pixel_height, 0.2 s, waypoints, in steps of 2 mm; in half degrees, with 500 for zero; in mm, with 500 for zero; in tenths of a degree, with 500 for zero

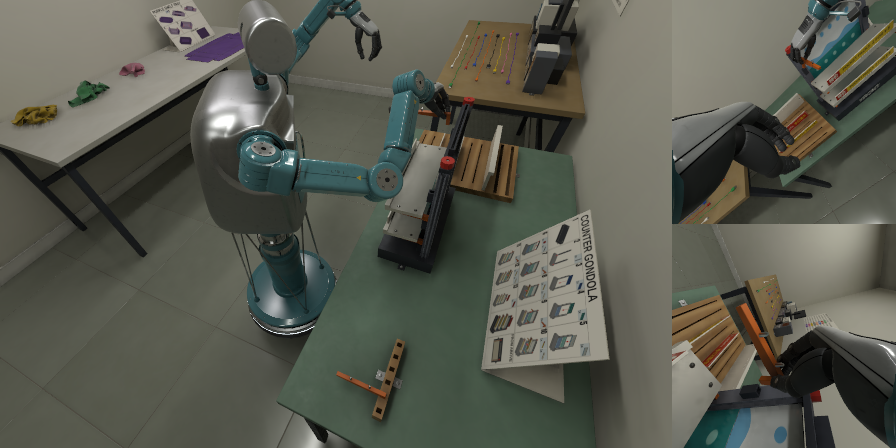R 321 507 927, 59 81 -1, 39 -27 88, 5, tips 15 37 124, 23 57 126, 7 57 125. L 92 428 1230, 0 100 0, -91 0 42, 18, tips 15 -30 125, 24 -63 125, 6 -64 125. Base. Camera 1600, -4 74 67, 100 5 0

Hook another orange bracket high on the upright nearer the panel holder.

R449115543505499498495t502517494i498491496m499491496 L366055586500499500501t500500500i500499500m501499501 B500500500
